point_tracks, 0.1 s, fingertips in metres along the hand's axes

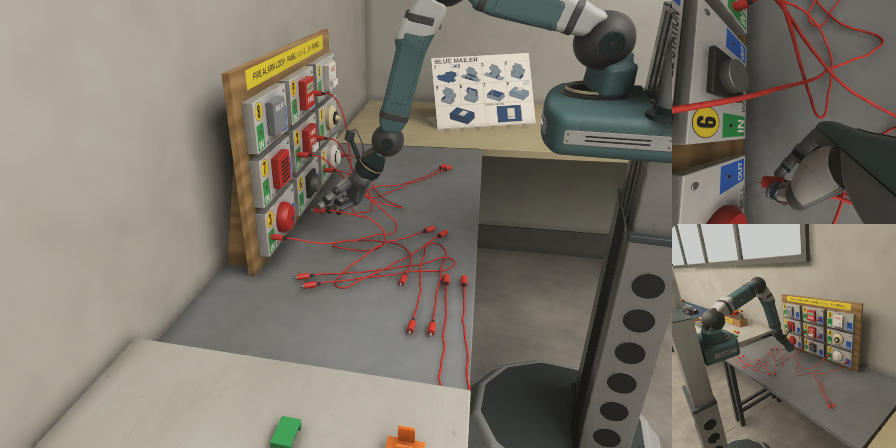R -30 -40 1315, -86 52 -4, 28 52 80, 2, tips 15 35 125, 16 58 126, 7 45 64. Base. Camera 1442, -4 -89 -45
0: (363.6, 182.6, 1.320)
1: (321.7, 204.7, 1.307)
2: (324.3, 209.4, 1.324)
3 thumb: (0.015, 0.035, 0.125)
4 index: (0.016, 0.058, 0.126)
5 middle: (0.007, 0.045, 0.064)
base: (0.000, 0.000, 0.000)

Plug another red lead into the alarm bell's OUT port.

0: (361.9, 182.9, 1.322)
1: (320.2, 205.1, 1.310)
2: (322.5, 209.4, 1.326)
3 thumb: (0.016, 0.044, 0.122)
4 index: (0.017, 0.049, 0.123)
